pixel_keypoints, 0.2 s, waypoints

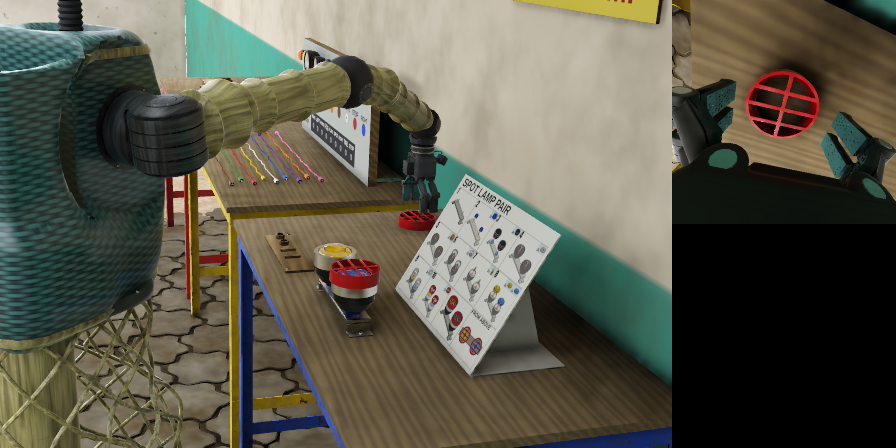R 229 -49 2422, -3 95 30, 30 30 -91, 112. Base. Camera 751, 3 -95 -31

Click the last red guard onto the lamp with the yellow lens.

R581428505 B500500500
